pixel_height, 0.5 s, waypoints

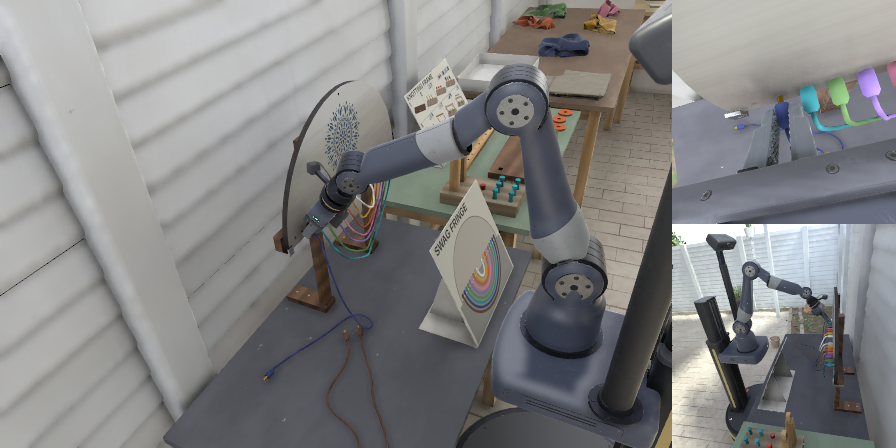R -132 698 976, -51 81 29, 50 0 87, 13. Base. Camera 1040, -6 57 82, 99 10 0

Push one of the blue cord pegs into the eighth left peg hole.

R306228343500500500487 B500500500
